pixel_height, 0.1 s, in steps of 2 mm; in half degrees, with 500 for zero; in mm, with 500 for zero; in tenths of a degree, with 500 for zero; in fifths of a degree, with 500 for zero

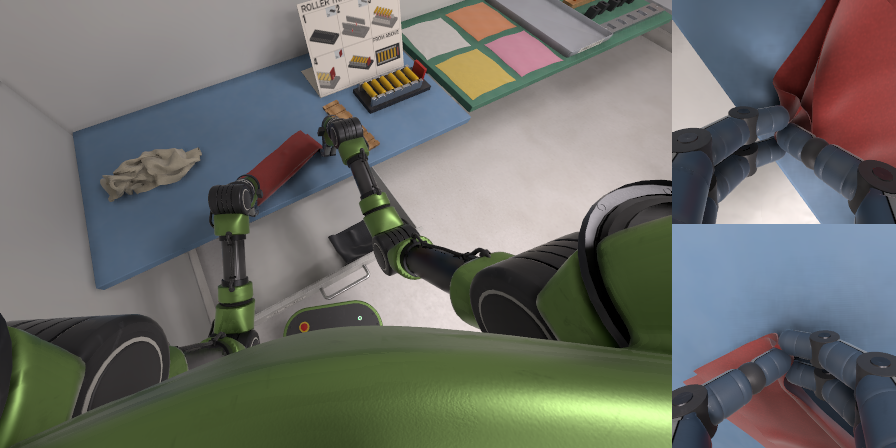R -39 719 622, -24 95 22, 22 27 -94, 0, tips 0 -4 140, 12 5 143, -12 7 144. L -265 718 385, -14 98 13, 14 -11 98, 0, tips 0 4 141, 12 -5 144, -12 -5 144. Base. Head -9 66. Camera 1544, 0 91 41, 100 0 0

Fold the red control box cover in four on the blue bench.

R325148412500500499501t500518490i500485492m500483492 L254206412500500499500t500480487i500516492m500517491 B500500500
